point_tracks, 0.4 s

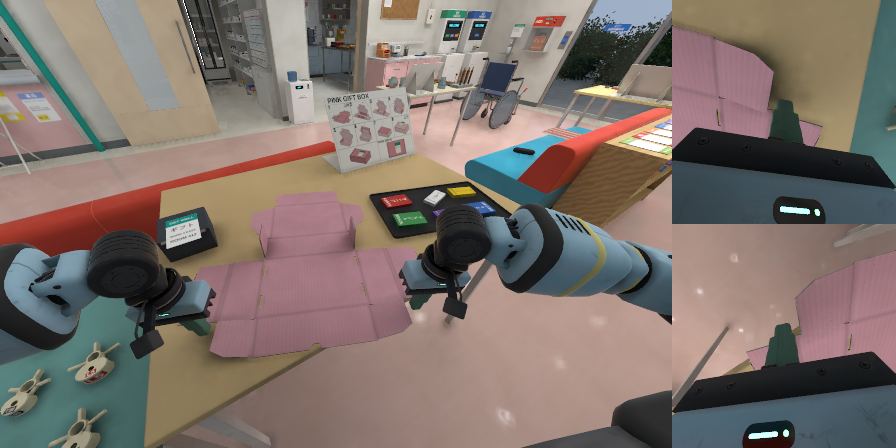R 174 171 486, -10 75 66, -99 1 -16, 0. L -264 207 444, 11 74 66, -99 16 -2, 0. Base. Head -9 41. Camera 1252, 0 -75 -66
0: (437.3, 267.7, 0.407)
1: (419.3, 301.5, 0.487)
2: (410.8, 302.1, 0.484)
10: (164.7, 295.5, 0.364)
11: (196.6, 328.2, 0.444)
12: (206.7, 326.4, 0.444)
base: (0.000, 0.000, 0.000)
head: (-0.165, 0.721)

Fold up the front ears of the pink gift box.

0: (431.3, 269.7, 0.411)
1: (414.3, 303.3, 0.491)
2: (405.6, 303.9, 0.487)
10: (173.6, 297.0, 0.370)
11: (203.6, 329.1, 0.449)
12: (213.6, 327.3, 0.450)
